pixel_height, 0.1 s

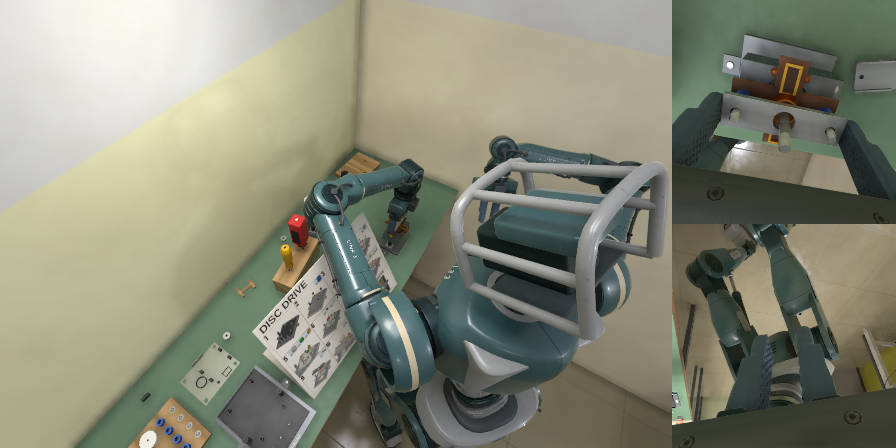R 441 763 589, -3 87 -50, 100 0 -5, 20. L 193 835 646, -1 100 0, 55 0 84, 91. Base. Camera 958, -1 80 60, 100 1 0

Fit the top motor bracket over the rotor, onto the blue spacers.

R486217195 L397218121500500500490 B500500500
